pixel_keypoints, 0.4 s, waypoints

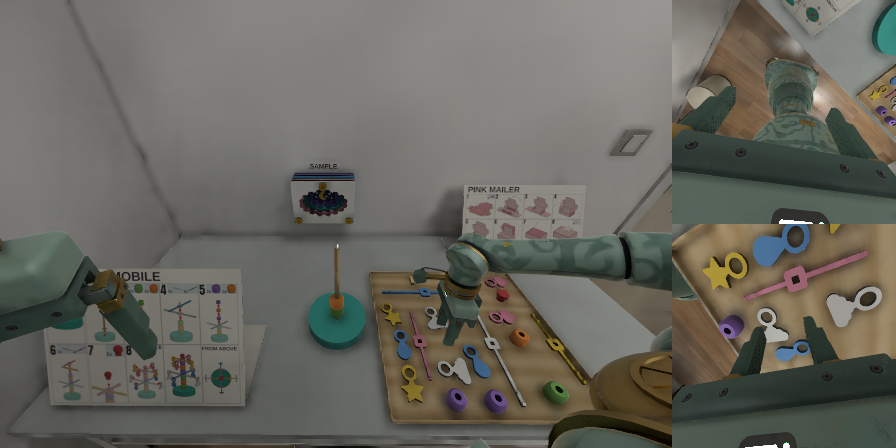R 259 252 559, -5 90 42, 13 -41 90, 47. L -233 127 199, 0 83 56, 89 -26 38, 110. Base. Head -27 34. Camera 616, 0 -82 -57

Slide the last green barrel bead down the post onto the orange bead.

R657628454666711437659671435 B500500500
